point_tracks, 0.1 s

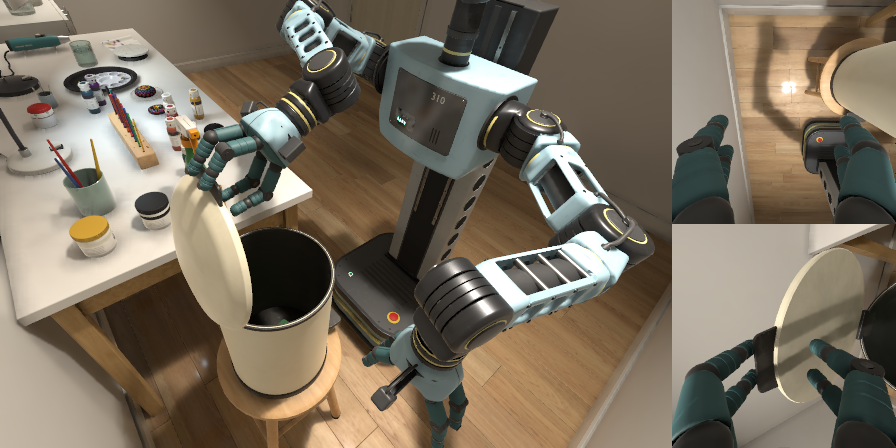R -162 -49 470, -71 70 -9, 31 42 85, 53, tips 19 -34 131, 19 34 131, -19 34 131, -19 -35 131. L 104 231 479, -7 71 71, -63 -58 52, 112, tips 19 66 131, 19 -66 131, -19 -66 131, -19 66 131. Camera 1360, 7 -71 -70
0: (280.3, 128.1, 0.481)
1: (200.3, 172.8, 0.439)
2: (232.2, 199.8, 0.501)
3: (0.019, -0.034, 0.131)
4: (0.019, 0.034, 0.131)
5: (-0.019, 0.034, 0.131)
6: (-0.019, -0.035, 0.131)
10: (431.8, 350.1, 0.395)
11: (376.5, 351.4, 0.514)
12: (446.1, 430.0, 0.445)
13: (0.019, 0.066, 0.131)
14: (0.019, -0.066, 0.131)
15: (-0.019, -0.066, 0.131)
16: (-0.019, 0.066, 0.131)

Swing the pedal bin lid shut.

0: (315.0, 124.9, 0.522)
1: (245.5, 166.4, 0.480)
2: (269.7, 191.5, 0.542)
3: (0.019, -0.035, 0.131)
4: (0.019, 0.034, 0.132)
5: (-0.019, 0.035, 0.131)
6: (-0.019, -0.034, 0.131)
10: (431.6, 350.2, 0.395)
11: (376.3, 351.6, 0.514)
12: (445.9, 430.2, 0.445)
